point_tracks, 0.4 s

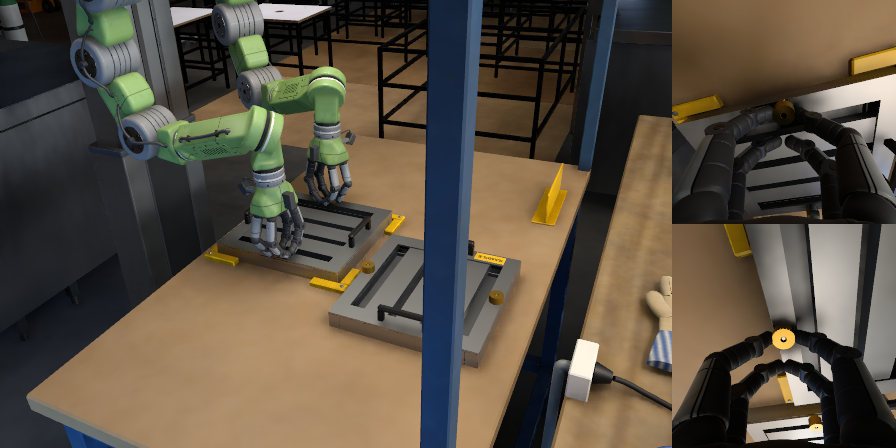R -108 52 1255, 11 88 45, 62 -42 67, 19, tips 18 -18 146, 18 18 147, -18 6 143, -18 -7 143. L -19 -62 1442, 0 90 45, 73 30 -61, 20, tips 18 17 147, 18 -19 147, -18 -10 144, -18 9 144. Base. Camera 709, -5 -87 -49
0: (271.8, 194.8, 1.201)
1: (274.7, 253.2, 1.242)
2: (287.8, 244.4, 1.268)
3: (0.018, -0.018, 0.146)
4: (0.018, 0.018, 0.147)
5: (-0.018, 0.006, 0.143)
6: (-0.018, -0.007, 0.143)
10: (326.3, 147.0, 1.388)
11: (333.1, 198.8, 1.430)
12: (320.5, 194.0, 1.454)
13: (0.018, 0.017, 0.147)
14: (0.018, -0.019, 0.147)
15: (-0.018, -0.010, 0.144)
16: (-0.018, 0.009, 0.144)
base: (0.000, 0.000, 0.000)

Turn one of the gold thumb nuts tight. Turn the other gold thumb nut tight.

0: (267.3, 195.8, 1.197)
1: (266.7, 250.9, 1.251)
2: (278.8, 251.0, 1.248)
3: (0.018, -0.010, 0.143)
4: (0.017, 0.004, 0.142)
5: (-0.018, 0.005, 0.141)
6: (-0.018, -0.004, 0.142)
10: (324.5, 145.5, 1.395)
11: (323.1, 195.6, 1.445)
12: (325.2, 190.8, 1.466)
13: (0.018, 0.010, 0.145)
14: (0.018, -0.010, 0.144)
15: (-0.018, -0.009, 0.144)
16: (-0.018, 0.008, 0.144)
